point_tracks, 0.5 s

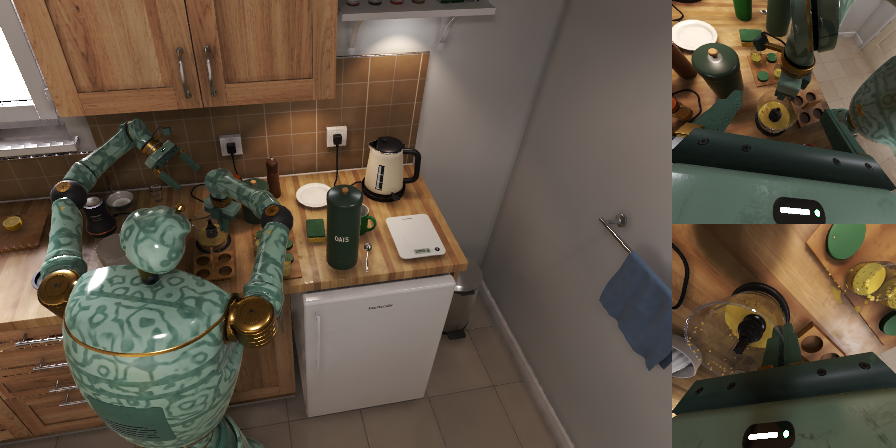R -386 13 1658, -9 72 69, 92 32 -21, 3. L -490 -156 1574, 72 65 24, -29 60 -75, 110. Base. Camera 1215, 2 -74 -67
0: (220.6, 200.9, 1.575)
1: (220.3, 225.8, 1.661)
2: (226.1, 228.0, 1.656)
10: (155.5, 150.4, 1.545)
11: (174.7, 186.1, 1.525)
12: (195.3, 165.4, 1.622)
base: (0.000, 0.000, 0.000)

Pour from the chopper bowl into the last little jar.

0: (220.8, 202.4, 1.581)
1: (220.8, 227.3, 1.667)
2: (225.8, 229.2, 1.662)
